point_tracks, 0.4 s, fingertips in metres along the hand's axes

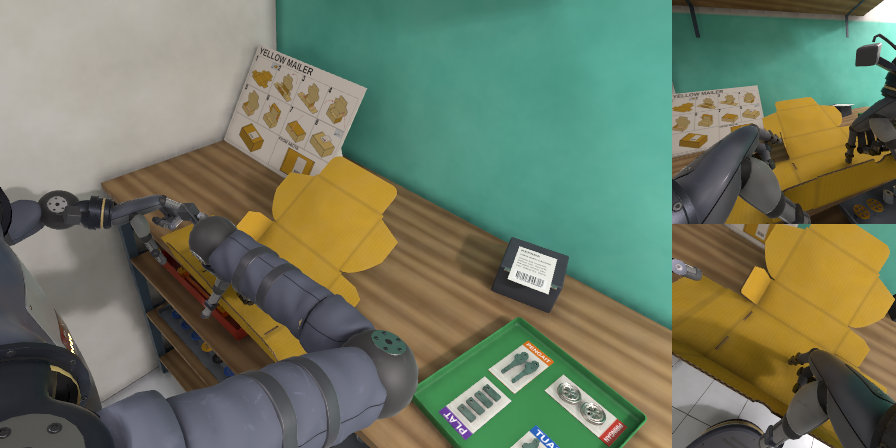R -193 147 858, -38 77 52, 66 -17 73, 73, tips 15 -10 123, 16 112 121, 6 44 75, -10 41 67, -22 39 59. L -310 26 922, 67 66 34, -64 74 -20, 72, tips 15 12 123, 15 -105 124, 6 -44 74, -10 -40 66, -21 -39 60. Base. Camera 1501, 6 -79 -61
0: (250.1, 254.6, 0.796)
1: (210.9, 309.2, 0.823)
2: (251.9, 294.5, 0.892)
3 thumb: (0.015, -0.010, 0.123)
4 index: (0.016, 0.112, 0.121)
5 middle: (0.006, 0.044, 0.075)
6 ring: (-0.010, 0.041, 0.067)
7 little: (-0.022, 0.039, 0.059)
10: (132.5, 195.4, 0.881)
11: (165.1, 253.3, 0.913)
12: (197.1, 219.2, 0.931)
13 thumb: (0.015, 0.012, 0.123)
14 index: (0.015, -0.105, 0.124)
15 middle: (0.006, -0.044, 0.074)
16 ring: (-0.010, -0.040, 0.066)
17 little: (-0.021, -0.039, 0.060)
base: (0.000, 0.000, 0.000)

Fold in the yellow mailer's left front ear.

0: (250.7, 259.5, 0.802)
1: (213.0, 312.6, 0.830)
2: (247.1, 301.6, 0.889)
3 thumb: (0.014, -0.007, 0.124)
4 index: (0.015, 0.091, 0.127)
6 ring: (-0.010, 0.041, 0.066)
7 little: (-0.021, 0.039, 0.059)
10: (133.0, 195.4, 0.882)
11: (165.5, 253.2, 0.914)
12: (197.4, 219.2, 0.932)
13 thumb: (0.015, 0.011, 0.123)
16 ring: (-0.010, -0.040, 0.065)
17 little: (-0.021, -0.039, 0.059)
base: (0.000, 0.000, 0.001)
